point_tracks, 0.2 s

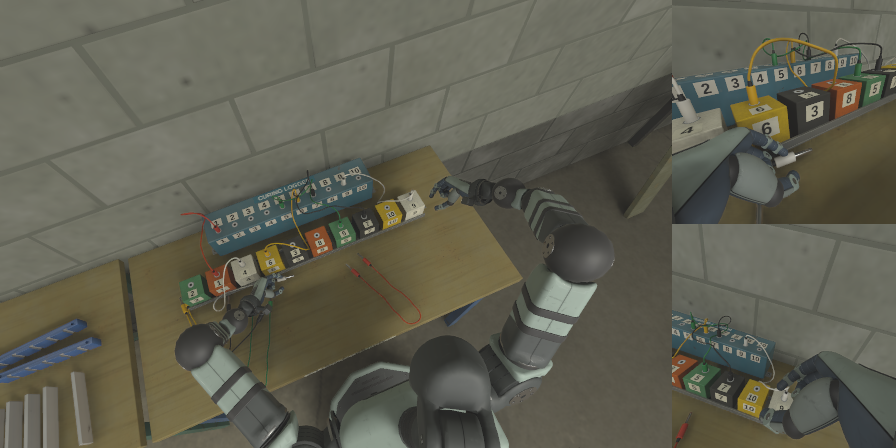R 271 -63 962, -51 52 69, -23 -85 47, 15, tips 13 20 104, 12 59 106, 6 36 62, -8 34 55. L -177 205 1144, 69 13 71, 27 87 -42, 8, tips 14 -35 101, 15 -74 106, 6 -37 57, -8 -34 51. Base. Camera 1915, -6 -46 -89
0: (468.2, 172.9, 0.879)
1: (436.7, 205.3, 0.954)
2: (432.0, 194.6, 0.970)
3: (0.013, 0.020, 0.104)
4: (0.012, 0.059, 0.106)
5: (0.006, 0.036, 0.062)
6: (-0.008, 0.034, 0.055)
10: (248.3, 286.0, 1.059)
11: (281.2, 290.2, 1.138)
12: (279.4, 282.1, 1.150)
13: (0.014, -0.035, 0.101)
14: (0.015, -0.074, 0.106)
15: (0.006, -0.037, 0.057)
16: (-0.008, -0.034, 0.051)
base: (0.000, 0.000, 0.000)

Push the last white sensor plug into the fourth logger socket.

0: (468.1, 172.7, 0.880)
1: (436.6, 205.0, 0.954)
2: (432.0, 194.4, 0.971)
3: (0.013, 0.019, 0.105)
4: (0.012, 0.059, 0.105)
10: (249.5, 286.1, 1.065)
11: (282.0, 290.8, 1.144)
12: (281.0, 285.0, 1.153)
14: (0.013, -0.060, 0.106)
15: (0.006, -0.037, 0.055)
16: (-0.008, -0.034, 0.049)
